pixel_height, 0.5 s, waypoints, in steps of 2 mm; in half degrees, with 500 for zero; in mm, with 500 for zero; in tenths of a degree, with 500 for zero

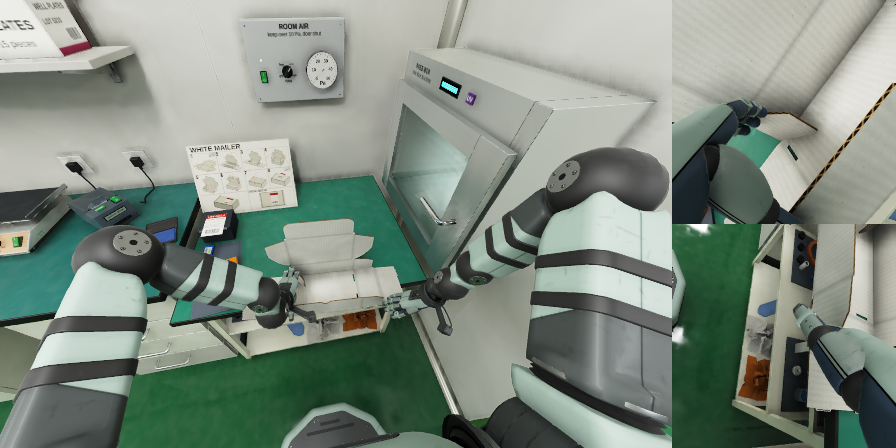R 223 644 257, 31 94 -16, -83 35 44, 24, tips 47 87 63, 22 118 85, 4 129 86, -14 121 82. L -129 652 328, 0 99 13, 0 13 -99, 81, tips 12 31 89, 17 -110 89, 3 -111 91, -10 -111 88. Base. Camera 1492, 0 71 70, 100 0 0

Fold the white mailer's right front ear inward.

R396295429495489490501t500500500i500502497m500500499r500500500 L293296417495500500500t499499501i499510507m500500500r500500500 B500500500
